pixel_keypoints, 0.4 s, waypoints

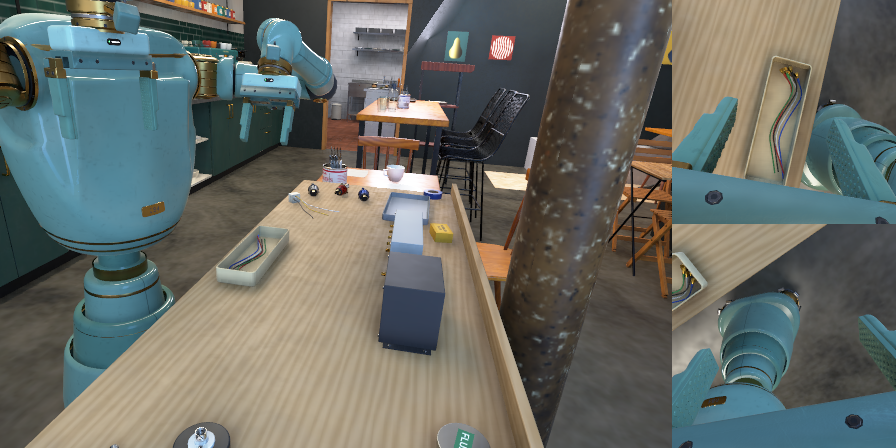R -309 -137 588, -5 94 35, -50 28 -82, 110. L -141 -173 835, -12 98 -16, -99 -10 12, 70. Base. Camera 1255, 5 -94 -35

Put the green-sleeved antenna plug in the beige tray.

done
